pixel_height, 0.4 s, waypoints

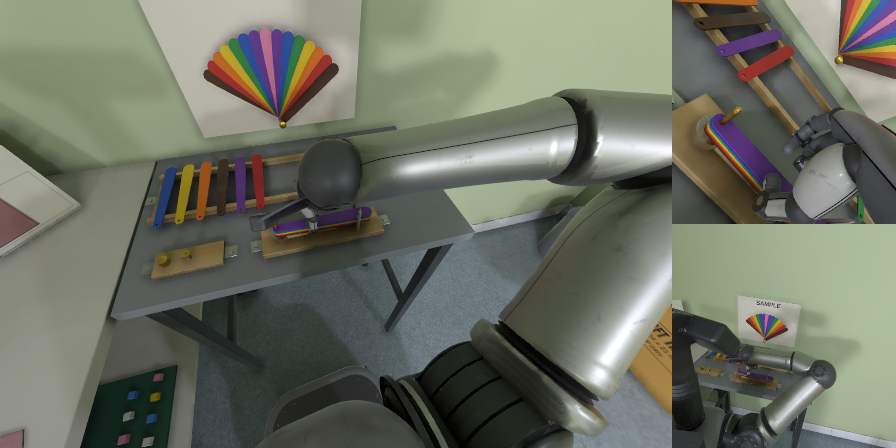R -50 339 279, -3 100 -1, -29 0 96, 14, tips 15 20 90, 14 59 92, 6 36 61, -8 33 54. Base. Camera 390, 0 79 61, 100 0 0

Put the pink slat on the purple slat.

R350182072501441499501t500500500i500500500m500500500r500500500
